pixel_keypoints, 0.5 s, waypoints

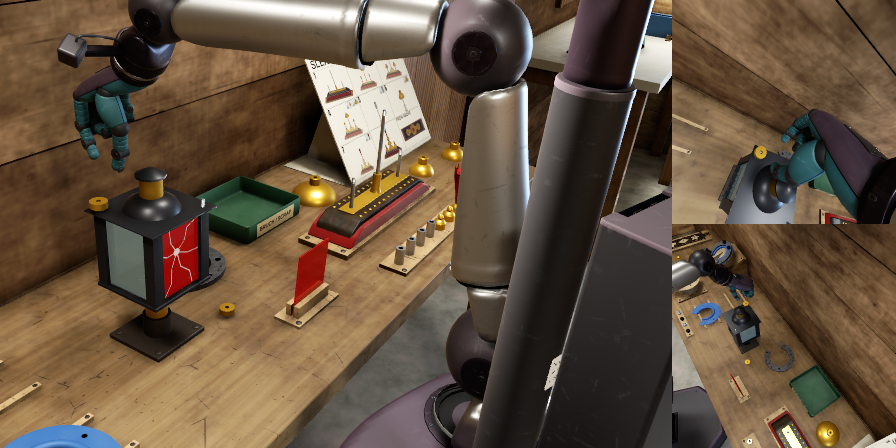R -304 -90 926, -8 88 46, -78 -34 53, 22, tips 14 21 125, 15 73 125, 6 43 74, -10 40 66, -22 39 59. Camera 665, 8 -88 -46

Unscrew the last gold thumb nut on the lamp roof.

R258334526275469524255453526t500500500i500499500m500500499r500500499l500500500
